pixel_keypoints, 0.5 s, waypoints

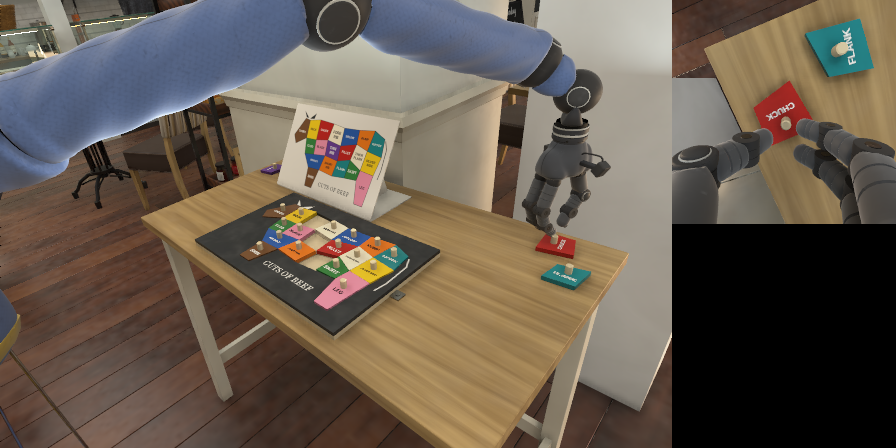R 456 -7 869, 11 86 49, -93 26 -25, 23, tips 0 -23 177, 15 22 178, -15 22 178. Base. Camera 529, -10 -86 -49

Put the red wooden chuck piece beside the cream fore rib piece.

R724425508721501506709506510t500508500i500494500m500493500
